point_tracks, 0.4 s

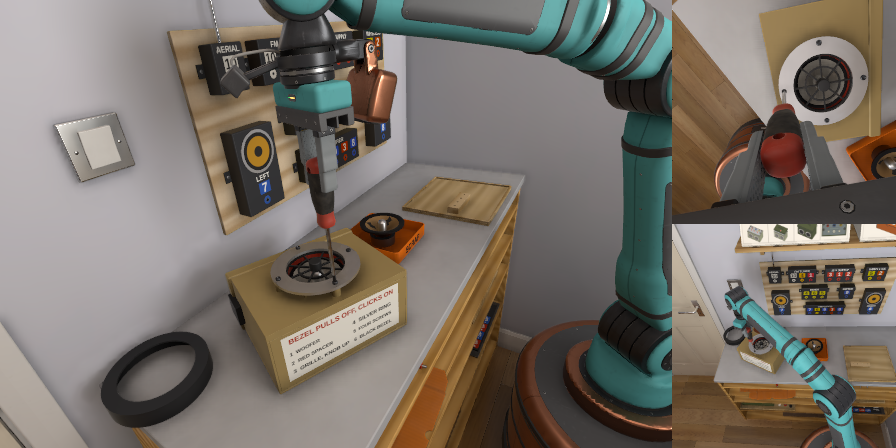R -21 -61 475, 10 88 46, -55 -33 76, 30. Camera 1301, -10 -88 -46
0: (307.4, 81.4, 0.420)
1: (329.7, 182.0, 0.456)
2: (310.1, 173.1, 0.494)

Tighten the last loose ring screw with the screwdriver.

0: (306.4, 77.3, 0.417)
1: (331.6, 176.1, 0.461)
2: (307.3, 172.5, 0.484)
